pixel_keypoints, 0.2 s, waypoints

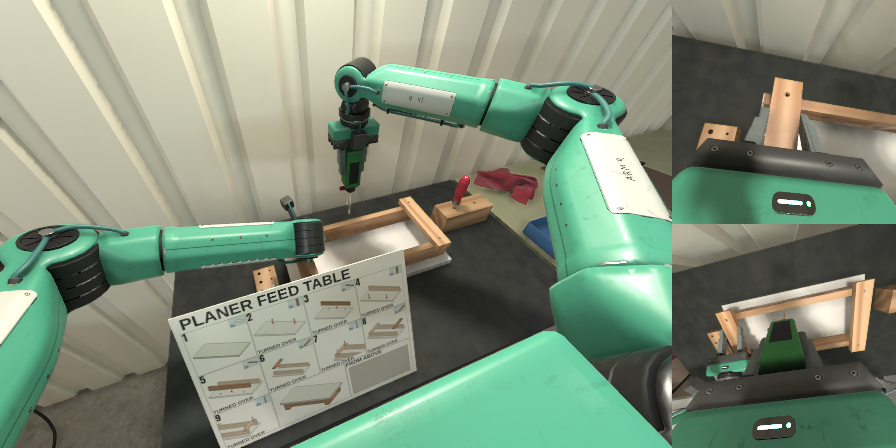R 40 -146 685, -1 70 71, 95 -22 23, 42. L -110 42 749, -24 6 97, 94 -24 25, 43. Base. Head -20 45. Camera 663, 0 -71 -71

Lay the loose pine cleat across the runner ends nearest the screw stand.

R517347499505417500523412497 L465522505469519502452526505 B500500500
